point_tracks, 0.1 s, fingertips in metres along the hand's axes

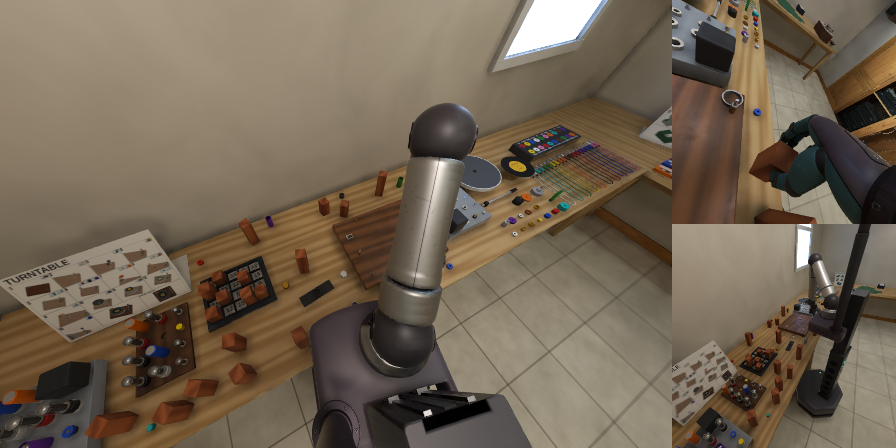R 335 145 837, 0 58 82, 100 6 -5, 35, tips 15 19 124, 23 69 125, 6 69 125, -10 41 57, -22 41 52. Base. Camera 926, 0 -58 -82
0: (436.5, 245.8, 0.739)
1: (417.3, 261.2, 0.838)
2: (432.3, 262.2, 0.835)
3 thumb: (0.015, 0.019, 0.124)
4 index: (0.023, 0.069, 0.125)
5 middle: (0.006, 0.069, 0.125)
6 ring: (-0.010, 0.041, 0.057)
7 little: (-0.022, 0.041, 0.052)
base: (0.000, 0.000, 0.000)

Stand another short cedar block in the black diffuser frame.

0: (423.7, 230.0, 0.721)
1: (407.8, 248.6, 0.818)
2: (418.6, 247.8, 0.820)
3 thumb: (0.016, 0.038, 0.120)
4 index: (0.022, 0.061, 0.123)
5 middle: (0.006, 0.060, 0.122)
7 little: (-0.021, 0.041, 0.051)
